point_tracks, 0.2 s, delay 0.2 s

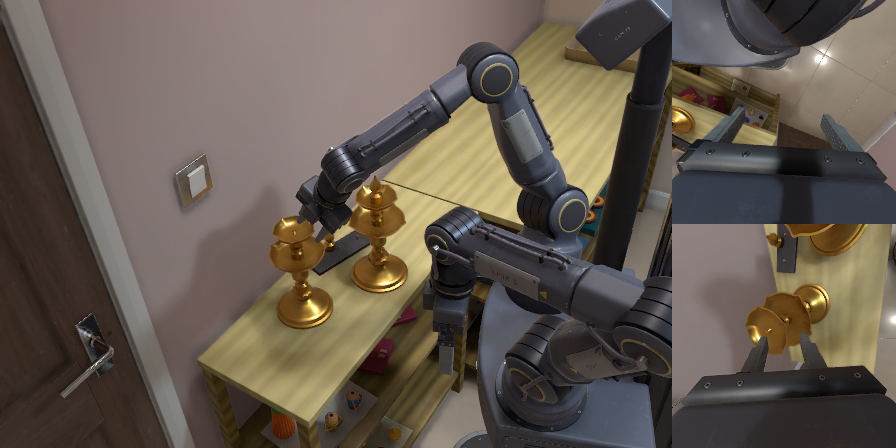R -53 8 1456, -30 49 82, 69 71 -17, 46. L 190 190 1132, 7 78 62, -24 62 -74, 110. Base. Camera 1970, -7 -78 -62
0: (326.7, 197.3, 1.358)
1: (299.9, 215.7, 1.462)
2: (320.9, 237.6, 1.450)
10: (451.9, 285.7, 1.057)
11: (444.7, 368.5, 1.084)
12: (454.1, 309.8, 1.181)
base: (0.000, 0.000, 0.000)

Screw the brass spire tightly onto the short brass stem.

0: (318.2, 168.4, 1.404)
1: (294.6, 191.8, 1.507)
2: (315.7, 211.6, 1.493)
10: (452.0, 285.6, 1.057)
11: (444.7, 368.4, 1.084)
12: (454.2, 309.8, 1.181)
